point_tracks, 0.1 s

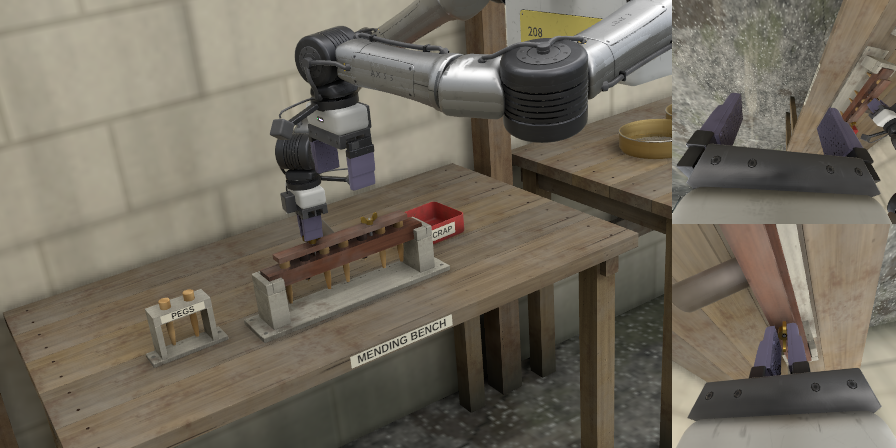R -51 15 1720, 13 91 40, 37 33 -87, 12. L 12 -80 1258, 13 91 39, -49 -29 82, 94. Base. Camera 862, -13 -91 -39
0: (301.8, 175.6, 1.672)
1: (307.4, 227.8, 1.734)
2: (312.9, 233.1, 1.706)
10: (332.8, 91.4, 1.211)
11: (324.4, 160.9, 1.305)
12: (362.8, 179.0, 1.212)
base: (0.000, 0.000, 0.000)

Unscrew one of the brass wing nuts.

0: (301.8, 175.6, 1.672)
1: (305.8, 227.7, 1.736)
2: (314.5, 233.2, 1.704)
10: (332.8, 91.4, 1.211)
11: (324.5, 160.9, 1.305)
12: (362.9, 179.0, 1.212)
